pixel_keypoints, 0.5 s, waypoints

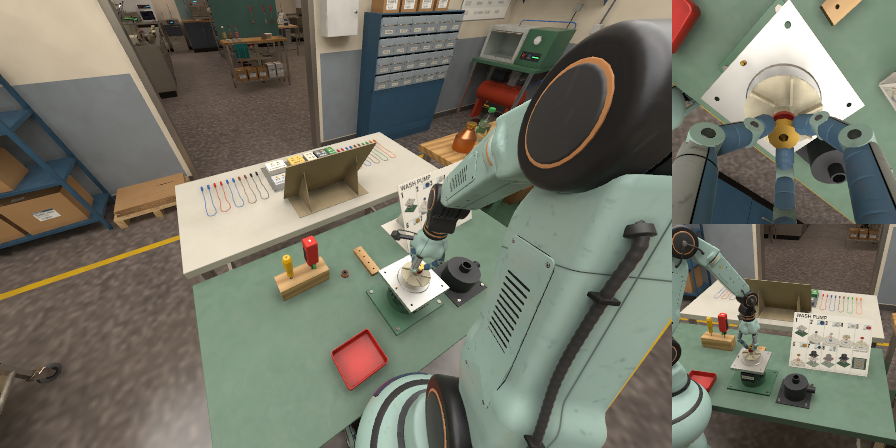R 250 125 674, 1 69 72, 68 -53 51, 20, tips 0 -18 145, 15 9 146, -16 10 146. Base. Camera 790, 0 -69 -72

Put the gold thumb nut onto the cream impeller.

R593522501577558521587562481t500514493i479492488m521487487 B500500500
